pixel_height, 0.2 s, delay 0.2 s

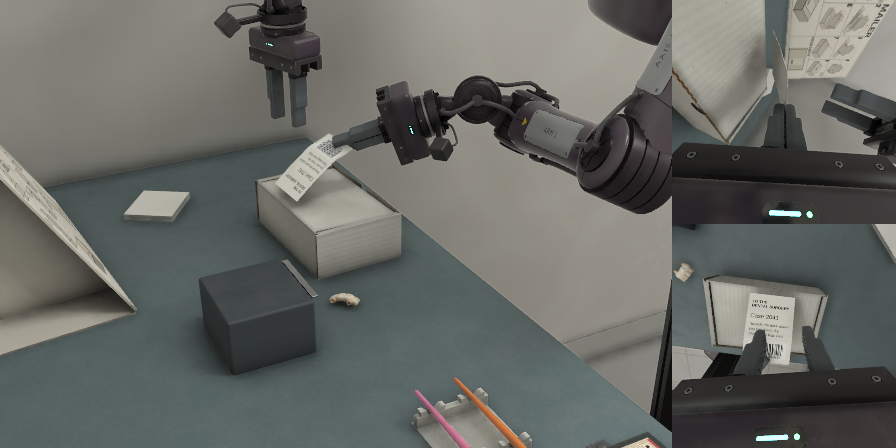R -83 415 1187, 0 100 0, -64 0 77, 40. L -6 467 1194, -94 32 7, -33 -93 -18, 0. Base. Camera 614, -1 45 89, 100 3 0

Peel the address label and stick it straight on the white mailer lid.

R288118192500500500500 L342149137500502500504 B500500500
